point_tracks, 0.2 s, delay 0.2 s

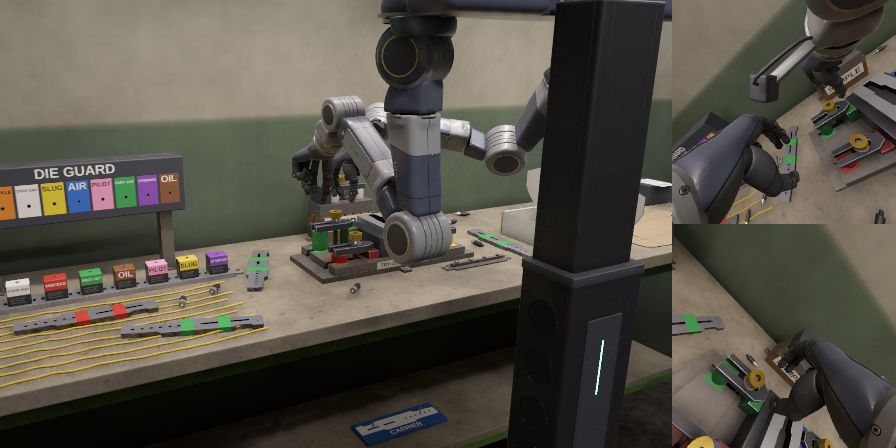R 21 -76 1557, 1 91 41, -59 -32 74, 44, tips 14 17 124, 24 76 126, 6 76 126, -10 40 62, -22 40 55. L -43 -70 1377, -7 92 39, 49 37 -79, 43, tips 15 -18 124, 24 -76 125, 7 -76 125, -10 -40 66, -21 -39 59. Base. Camera 518, 1 -96 -27
0: (342.9, 147.6, 1.508)
1: (350.9, 196.8, 1.534)
2: (335.7, 189.7, 1.581)
3: (0.014, 0.017, 0.124)
4: (0.024, 0.076, 0.126)
5: (0.006, 0.076, 0.126)
6: (-0.010, 0.040, 0.062)
7: (-0.022, 0.040, 0.055)
10: (319.1, 139.7, 1.331)
11: (322.5, 196.4, 1.352)
12: (309.5, 187.2, 1.402)
13: (0.015, -0.018, 0.124)
14: (0.024, -0.076, 0.125)
15: (0.007, -0.076, 0.125)
16: (-0.010, -0.040, 0.066)
17: (-0.021, -0.039, 0.059)
base: (0.000, 0.000, 0.000)

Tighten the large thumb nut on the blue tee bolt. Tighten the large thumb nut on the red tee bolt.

0: (365.7, 142.9, 1.537)
1: (374.4, 190.8, 1.567)
2: (351.9, 186.4, 1.594)
3: (0.015, 0.017, 0.124)
6: (-0.010, 0.040, 0.065)
7: (-0.021, 0.040, 0.059)
10: (334.7, 151.7, 1.372)
11: (341.7, 206.3, 1.393)
12: (320.7, 199.7, 1.429)
